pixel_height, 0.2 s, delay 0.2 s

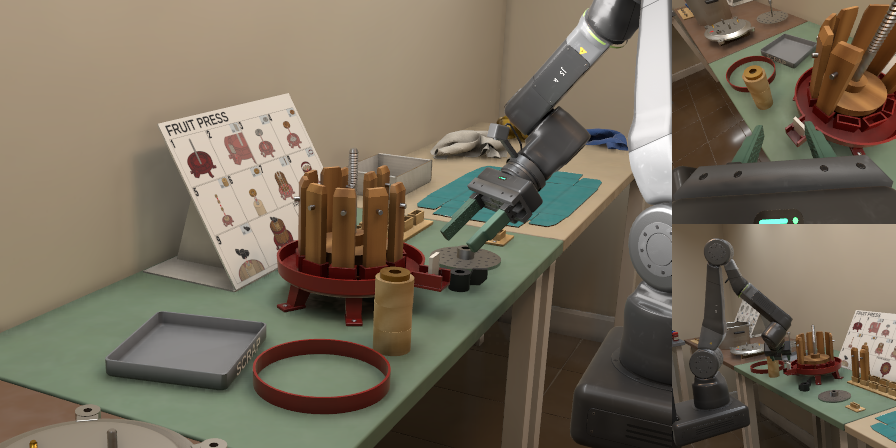R 201 412 1353, -69 61 -38, -47 0 88, 58. Base. Camera 542, 1 28 96, 100 -2 0

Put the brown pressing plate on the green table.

R415202157501484500500
